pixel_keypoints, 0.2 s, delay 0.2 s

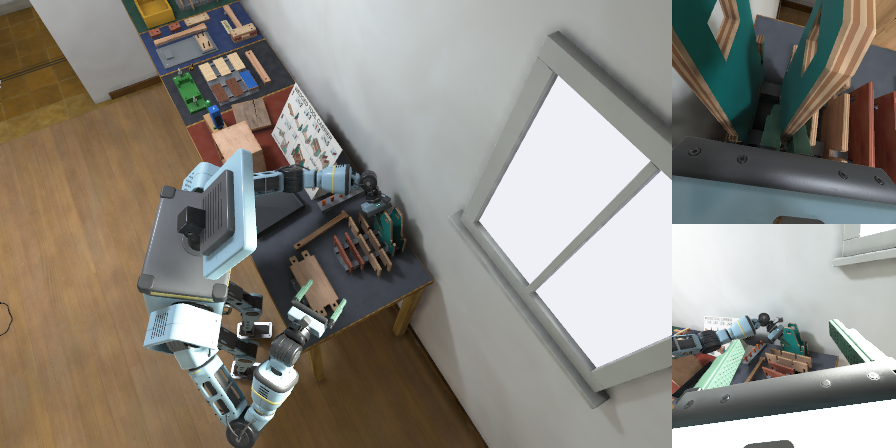R -31 210 1406, 53 -71 47, 85 44 -29, 110. L 194 12 1920, 31 88 35, -89 40 -22, 9. Base. Camera 1791, 0 -48 -87

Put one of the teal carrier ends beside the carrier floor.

R467650500 L535466499542506499545504498 B500500500
